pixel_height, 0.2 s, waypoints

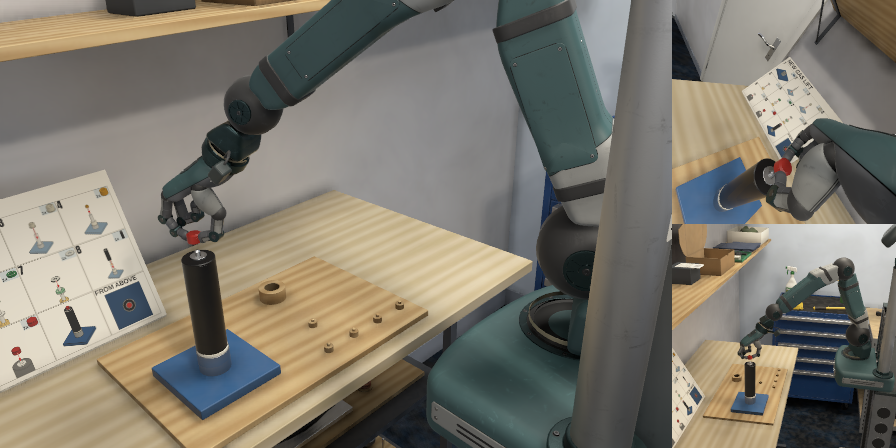R -226 411 833, 0 100 0, -92 0 38, 8, tips 18 31 106, 18 62 108, 6 45 62. Base. Camera 665, -2 43 90, 100 5 0

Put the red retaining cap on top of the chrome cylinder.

R195243250500500501492t500505498i501493497m500500500 B500500500
